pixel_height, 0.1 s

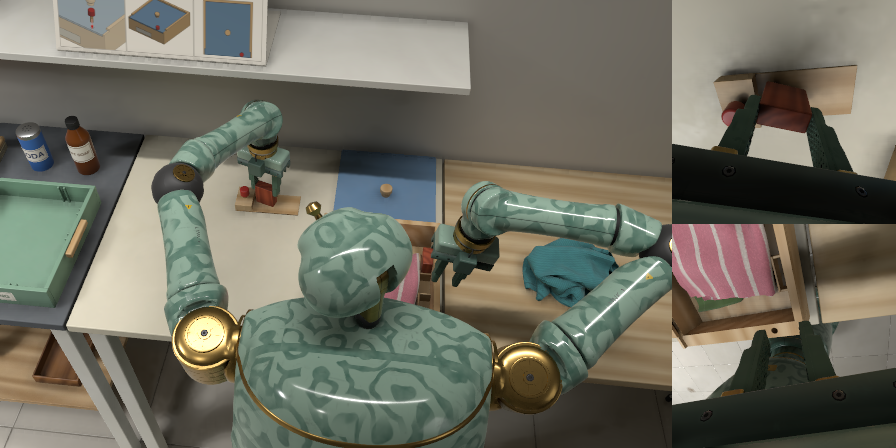R 224 1030 738, -20 98 3, 97 21 -11, 30. L -148 1157 1085, -2 100 0, 92 2 -40, 45. Base. Camera 1213, 1 77 64, 100 -2 0

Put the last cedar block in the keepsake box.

R450275182501500499500 L265183067500500500490 B500500500
